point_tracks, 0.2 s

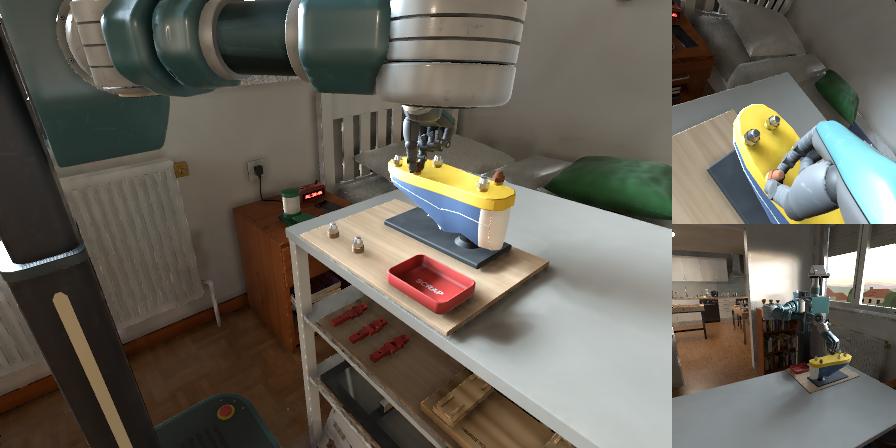R 159 -114 740, 3 90 44, 53 -39 75, 2, tips 22 35 123, 16 60 125, 6 44 66, -10 41 58, -21 40 52. Base. Camera 397, -4 -89 -45
0: (422.1, 99.1, 0.687)
1: (415.7, 165.4, 0.732)
2: (419.9, 162.3, 0.748)
3: (0.022, 0.035, 0.123)
4: (0.016, 0.060, 0.125)
5: (0.006, 0.044, 0.066)
6: (-0.010, 0.041, 0.058)
7: (-0.021, 0.040, 0.052)
base: (0.000, 0.000, 0.000)

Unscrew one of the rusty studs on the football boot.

0: (421.0, 98.6, 0.688)
1: (416.4, 164.8, 0.733)
2: (416.7, 161.6, 0.751)
3: (0.017, 0.065, 0.109)
4: (0.022, 0.027, 0.108)
5: (0.006, 0.044, 0.064)
6: (-0.010, 0.042, 0.056)
7: (-0.021, 0.041, 0.052)
base: (0.000, 0.000, 0.001)
